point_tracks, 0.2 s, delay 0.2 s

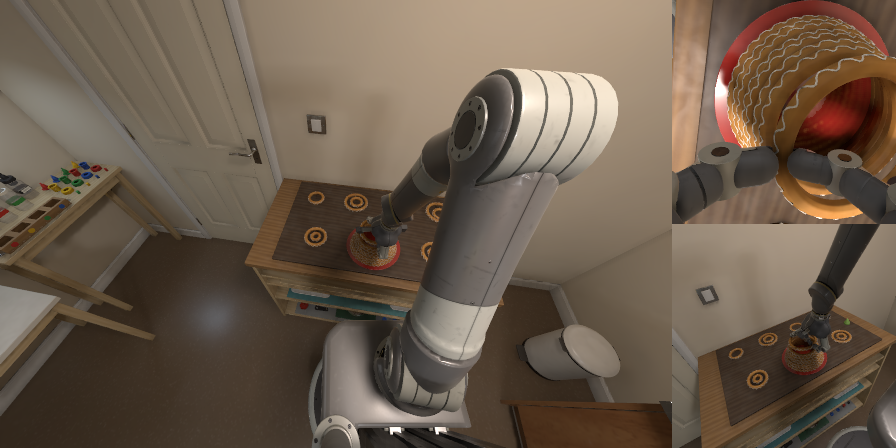R 167 73 866, -1 42 91, -1 -91 42, 5, tips 0 -16 157, 30 106 172, 0 13 161, -30 95 176. Base. Camera 871, 0 -61 -79
0: (384.6, 229.6, 0.757)
1: (378.5, 245.0, 0.861)
2: (377.9, 238.8, 0.871)
3: (0.000, -0.016, 0.157)
4: (0.030, 0.106, 0.172)
5: (0.000, 0.013, 0.161)
6: (-0.030, 0.095, 0.176)
base: (0.000, 0.000, 0.000)

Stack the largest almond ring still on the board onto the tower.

0: (384.3, 231.5, 0.767)
1: (378.3, 245.8, 0.871)
2: (377.8, 241.0, 0.880)
3: (0.000, -0.009, 0.153)
4: (0.030, 0.109, 0.170)
5: (0.000, 0.000, 0.153)
6: (-0.030, 0.095, 0.177)
